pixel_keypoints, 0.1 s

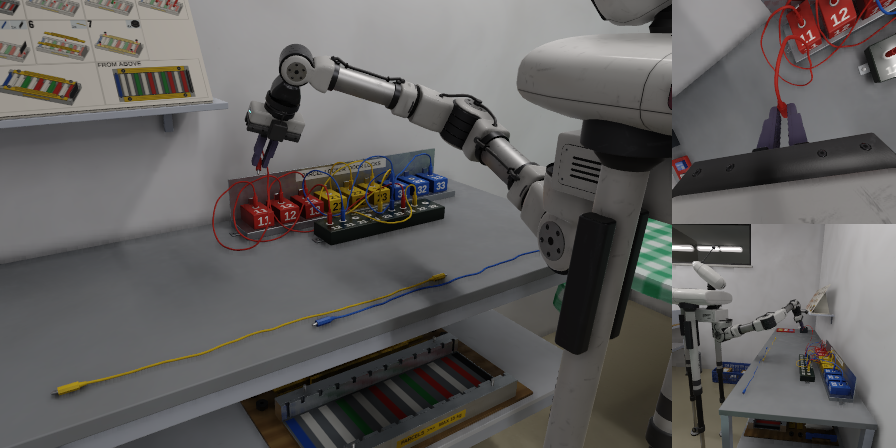R -161 -136 1140, -38 75 54, 89 16 42, 11. Base. Camera 511, 0 -93 -36

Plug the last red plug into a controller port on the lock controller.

R468334524443399529451401526
